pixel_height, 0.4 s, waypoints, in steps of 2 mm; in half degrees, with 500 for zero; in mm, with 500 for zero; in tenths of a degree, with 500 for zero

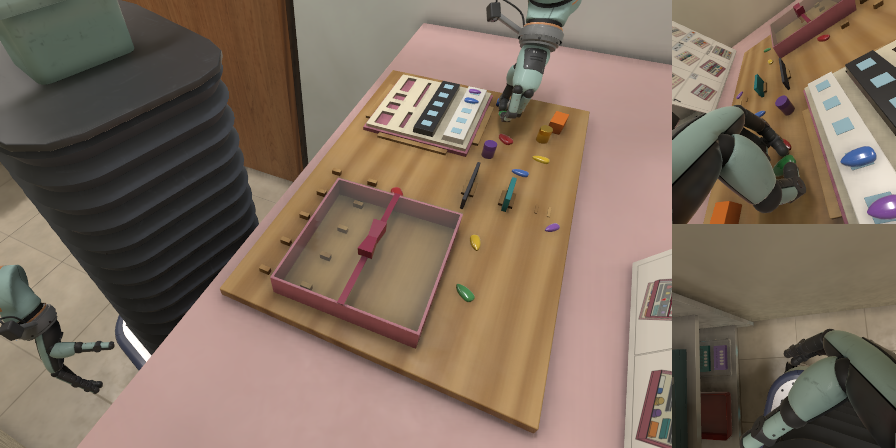R -427 704 312, 88 47 -3, -44 80 -41, 81, tips 13 -10 103, 18 89 104, 3 90 105. L 276 420 625, -19 98 4, 14 -1 99, 4, tips 15 -27 91, 16 -49 91, 5 -38 53. Base. Camera 1255, -2 74 67, 100 2 0

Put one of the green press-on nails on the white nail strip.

R100366276500500500500t500500500i500500500m500500500 L496112421501507500496t500495498i501504498m500500500 B500500500
